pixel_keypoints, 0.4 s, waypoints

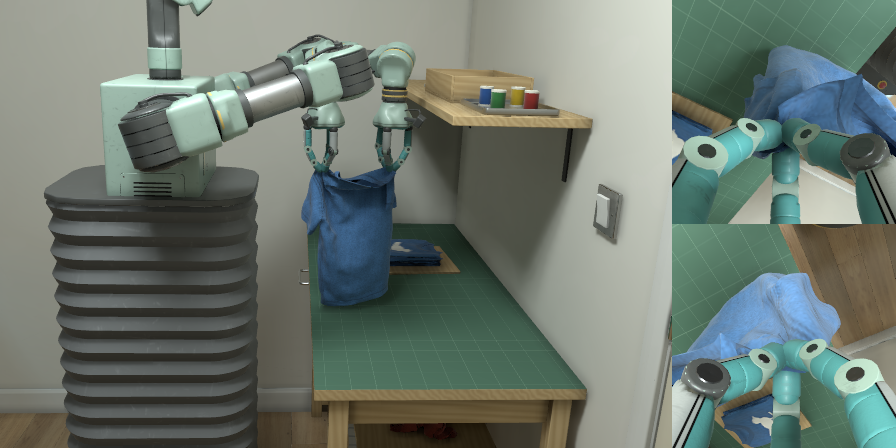R -30 -137 1563, -3 96 27, -60 -24 77, 0, tips 0 -5 147, 6 2 148, -8 6 146. L 131 -141 1590, -3 96 28, -40 24 -88, 2, tips 0 7 147, 5 -6 147, -11 -5 146. Base. Camera 672, 3 -96 -28

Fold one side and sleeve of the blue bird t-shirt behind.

R487335504494413495480407513t500527481i465481469m529481475 L555334505549413496557408513t500473482i469521471m531516476 B500500500
